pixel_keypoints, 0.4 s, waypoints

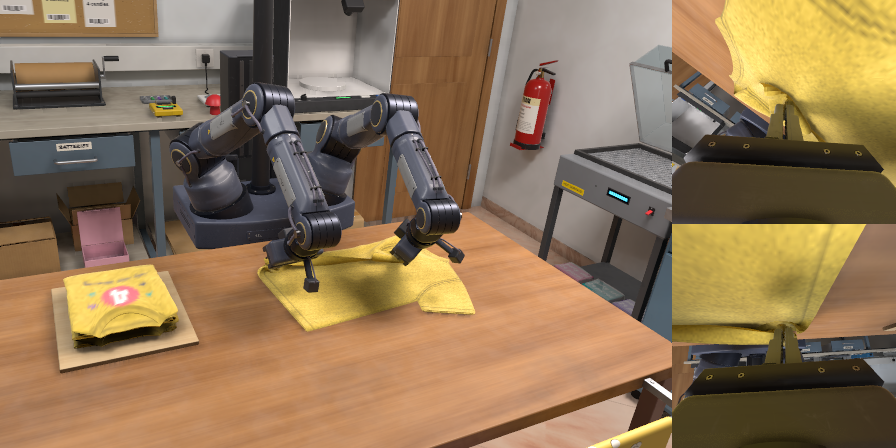R -128 85 1328, -43 32 85, -85 17 -49, 3. L 150 67 1402, -24 36 90, -62 66 -43, 3. Base. Camera 672, 7 -91 -42

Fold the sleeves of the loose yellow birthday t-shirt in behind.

R462534494444554494438556496 L584516495563545497566538494 B501500499
